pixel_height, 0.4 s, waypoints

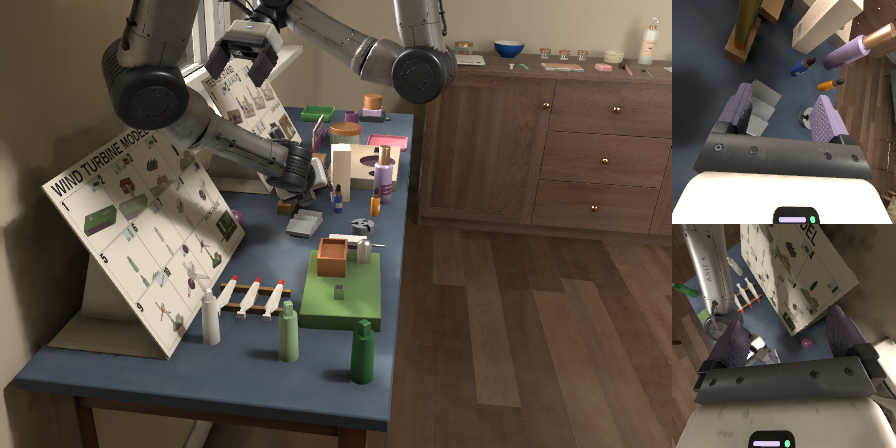R -183 248 1171, -40 65 -64, -85 0 53, 94. L -43 482 1181, 17 56 81, 94 -35 4, 72. Base. Camera 581, 1 43 90, 100 -3 0

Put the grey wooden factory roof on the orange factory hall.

R234071333 L305193083489539540500 B500500500
